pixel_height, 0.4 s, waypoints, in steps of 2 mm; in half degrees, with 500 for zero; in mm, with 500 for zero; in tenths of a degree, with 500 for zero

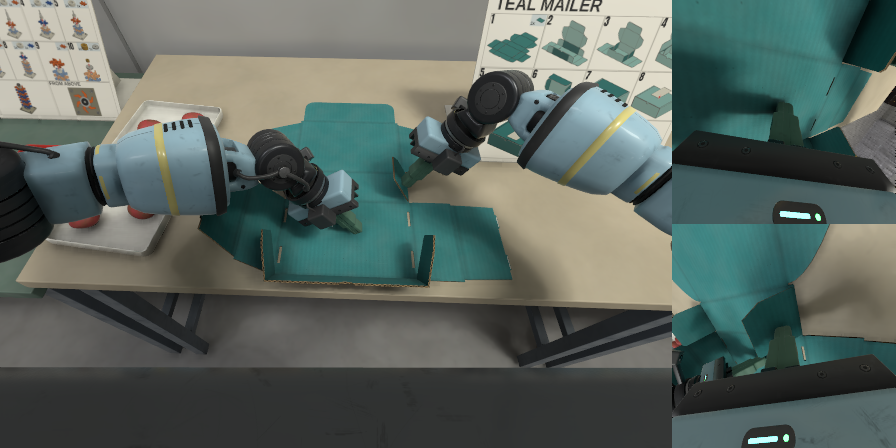R 141 470 406, -45 89 3, 89 45 -4, 0. L 35 499 318, 59 81 -2, 81 -59 -4, 0. Base. Camera 1295, 0 84 54, 100 0 0

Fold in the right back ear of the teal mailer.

R390185401499500487501 L353230390499500502501 B500500500
